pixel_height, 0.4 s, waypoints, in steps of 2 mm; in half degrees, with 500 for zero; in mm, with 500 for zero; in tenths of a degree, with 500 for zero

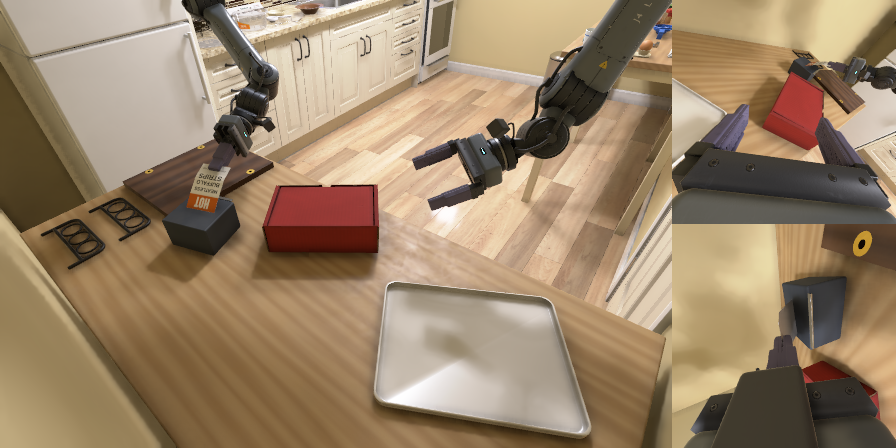R -302 434 741, -32 35 -88, 11 94 33, 0. L 151 399 588, -93 37 -3, -13 -25 96, 94. Base. Camera 1430, -4 64 77, 100 6 0

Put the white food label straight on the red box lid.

R221152515502468502499 L426181515 B500500500
